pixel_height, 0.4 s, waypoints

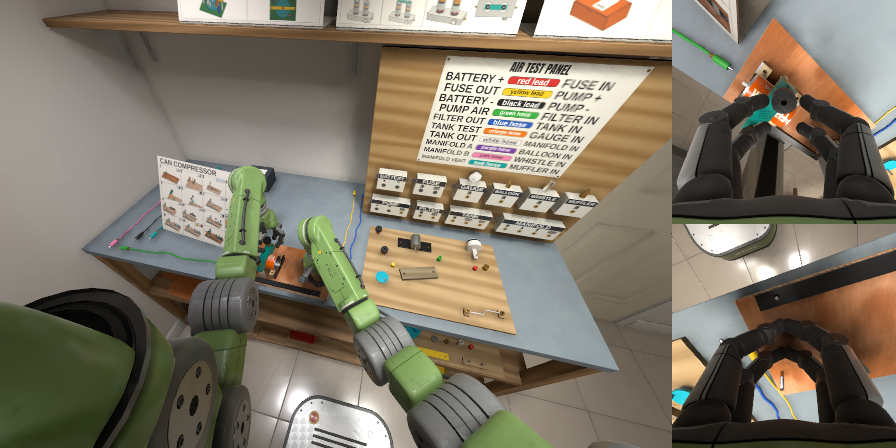R -54 715 393, -1 100 0, -87 0 49, 0, tips 19 -4 145, 18 5 145, -18 5 145, -18 -4 145. L -226 620 476, 0 100 0, 90 0 43, 33, tips 19 24 146, 18 -24 146, -18 -23 146, -18 24 146. Base. Camera 747, 0 74 67, 100 0 0

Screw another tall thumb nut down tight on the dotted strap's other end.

R320281021500500499500t500526484i500464474m500466476r500534475 L267242126500503500491t500496500i500504500m500504500r500495500 B500500500
